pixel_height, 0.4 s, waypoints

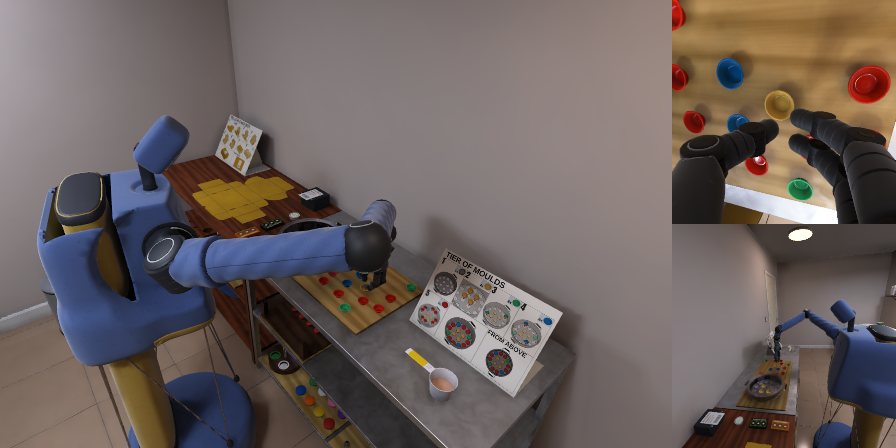R 148 1011 1234, -15 97 19, 58 25 -78, 11, tips 0 -17 177, 15 16 178, -15 16 179. Base. Camera 1093, 1 52 85, 100 -2 0

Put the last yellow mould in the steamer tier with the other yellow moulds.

R368287035500500499499i500500500m500500500 B500500500
